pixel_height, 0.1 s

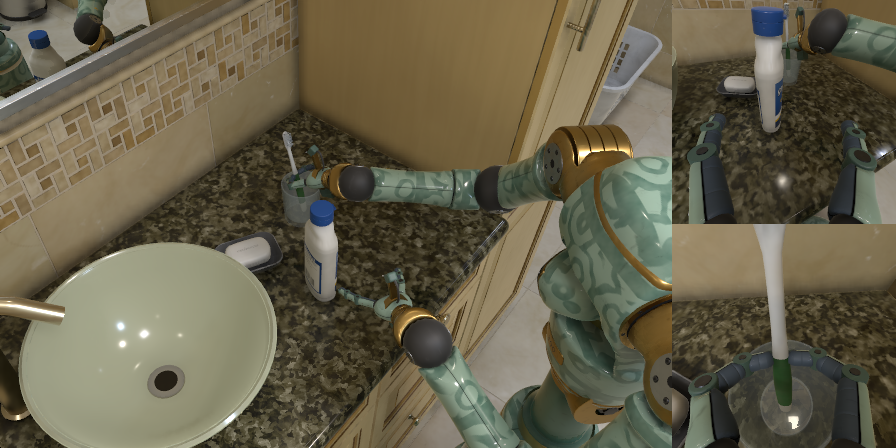R -56 874 931, -69 43 58, 64 -2 77, 8, tips 0 -12 84, 0 7 84. L 81 814 620, -40 34 85, 91 0 42, 83, tips 0 50 97, 0 -49 97. Camera 980, 2 74 67, 100 -3 0

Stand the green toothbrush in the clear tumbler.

R294175101500500500492t500504498i500495497 L370281167t500500500i500500500
